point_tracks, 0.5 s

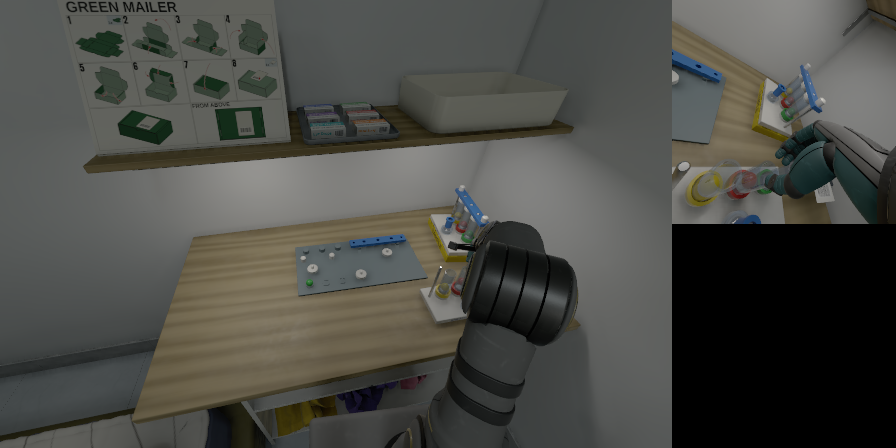R 381 113 736, 0 77 64, 48 -56 67, 23, tips 12 21 104, 17 57 105, 3 57 106. Base. Camera 710, 0 -77 -64
0: (484.1, 231.2, 0.659)
1: (467.5, 267.7, 0.722)
2: (469.6, 257.8, 0.751)
3: (0.012, 0.021, 0.104)
4: (0.017, 0.057, 0.105)
5: (0.003, 0.057, 0.106)
base: (0.000, 0.000, 0.000)

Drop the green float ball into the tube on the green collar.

0: (446.7, 217.9, 0.658)
1: (435.1, 257.7, 0.714)
2: (435.1, 244.2, 0.755)
3: (0.013, 0.016, 0.104)
4: (0.018, 0.063, 0.105)
5: (0.003, 0.063, 0.106)
